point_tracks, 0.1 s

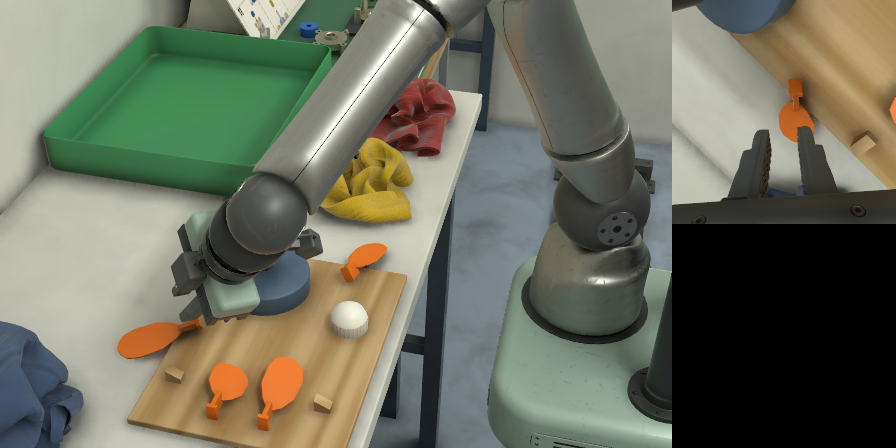R -168 86 1132, -46 43 78, 33 89 -30, 20. Camera 816, -1 -81 -59
0: (225.9, 256.5, 1.039)
1: (181.5, 283.2, 1.138)
2: (191.6, 315.9, 1.126)

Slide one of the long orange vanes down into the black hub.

0: (227.6, 272.7, 1.052)
1: (183.6, 298.0, 1.151)
2: (193.4, 330.4, 1.139)
